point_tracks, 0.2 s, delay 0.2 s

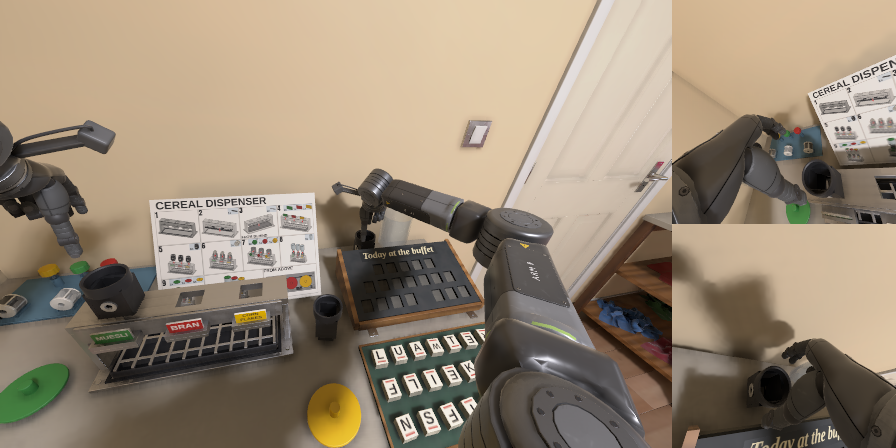R 96 15 815, -6 84 53, 21 -51 83, 89, tips 15 -5 124, 24 99 126, 6 99 125, -10 40 66, -21 39 59. L -410 4 386, -15 75 64, 59 59 -55, 90, tips 15 6 125, 24 -99 125, 6 -99 126, -10 -40 66, -22 -39 59. Base. Head -42 29. Camera 574, 6 -84 -53
0: (369.0, 194.8, 0.751)
1: (362.3, 237.0, 0.770)
2: (365.9, 219.4, 0.860)
3: (0.015, -0.005, 0.124)
4: (0.024, 0.099, 0.126)
5: (0.006, 0.099, 0.125)
6: (-0.010, 0.040, 0.066)
7: (-0.021, 0.039, 0.059)
10: (21.6, 154.4, 0.310)
11: (72.2, 248.7, 0.356)
12: (72.3, 206.4, 0.417)
13: (0.015, 0.006, 0.125)
14: (0.024, -0.099, 0.125)
15: (0.006, -0.099, 0.126)
16: (-0.010, -0.040, 0.066)
17: (-0.022, -0.039, 0.059)
base: (0.000, 0.000, 0.000)
head: (-0.734, 0.498)

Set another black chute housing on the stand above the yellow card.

0: (368.7, 198.7, 0.761)
1: (362.4, 239.2, 0.785)
2: (365.3, 223.5, 0.865)
3: (0.015, 0.001, 0.124)
4: (0.024, 0.094, 0.126)
5: (0.007, 0.092, 0.125)
6: (-0.010, 0.040, 0.067)
10: (21.7, 154.4, 0.310)
11: (72.3, 248.7, 0.356)
12: (72.4, 206.4, 0.417)
15: (0.006, -0.099, 0.125)
17: (-0.022, -0.039, 0.060)
head: (-0.733, 0.499)
